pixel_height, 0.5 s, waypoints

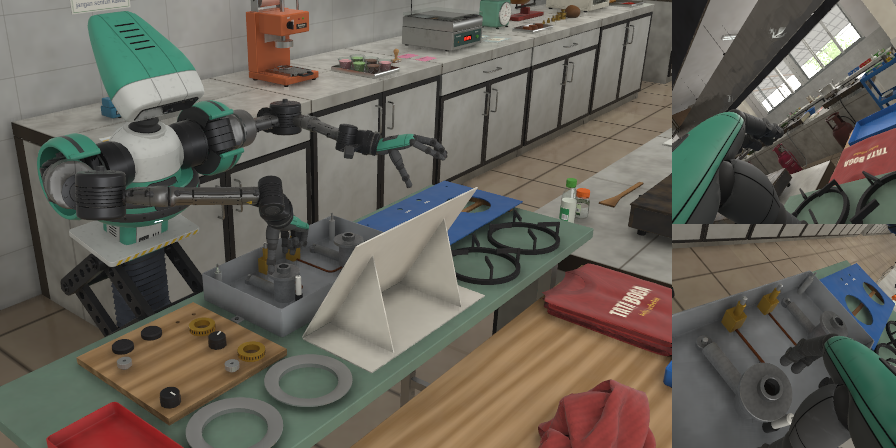R -127 745 1529, -7 100 3, 32 0 95, 87, tips 15 -4 124, 24 98 125, 6 98 125, -10 40 66, -22 39 59. L 225 650 1849, 68 71 -19, -68 71 18, 96, tips 15 12 123, 21 -106 124, 4 -106 125, -13 -107 122, -28 -104 102. Base. Camera 872, 0 40 92, 100 0 0

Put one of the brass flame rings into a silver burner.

R256308097496565495501t500500500i500500500m500500500r500500500l500500500 L424169222i500500500m500500500 B500500500
